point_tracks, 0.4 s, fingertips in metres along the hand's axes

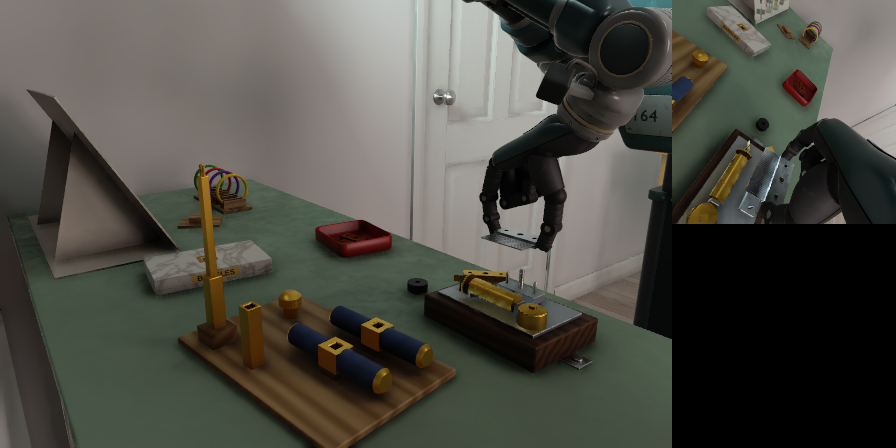R 208 8 607, 2 96 29, -57 -23 79, 34, tips 15 13 124, 15 79 125, 6 45 62, -10 42 56, -22 42 51. Base. Camera 1143, -2 -96 -29
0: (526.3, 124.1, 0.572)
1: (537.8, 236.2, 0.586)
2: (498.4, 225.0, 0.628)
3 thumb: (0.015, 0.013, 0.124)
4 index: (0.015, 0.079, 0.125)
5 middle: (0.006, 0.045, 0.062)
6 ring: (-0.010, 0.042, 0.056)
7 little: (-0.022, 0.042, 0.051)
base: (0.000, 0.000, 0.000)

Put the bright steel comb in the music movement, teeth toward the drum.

0: (531.5, 145.8, 0.574)
1: (537.4, 255.4, 0.593)
2: (509.1, 246.4, 0.624)
3 thumb: (0.016, 0.033, 0.121)
4 index: (0.017, 0.059, 0.122)
6 ring: (-0.010, 0.042, 0.057)
